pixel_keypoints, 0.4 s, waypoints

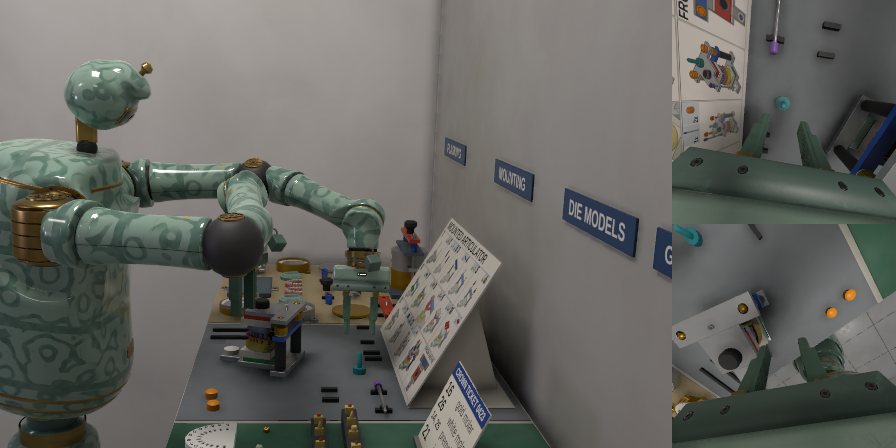R -174 152 1466, -2 98 19, -40 17 -90, 39. L 46 204 1536, -4 100 0, -100 -4 2, 39. Base. Camera 1426, 3 -98 -19

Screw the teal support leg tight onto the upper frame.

R379622441388712440370726443 L526569489508660489539662489 B500500500
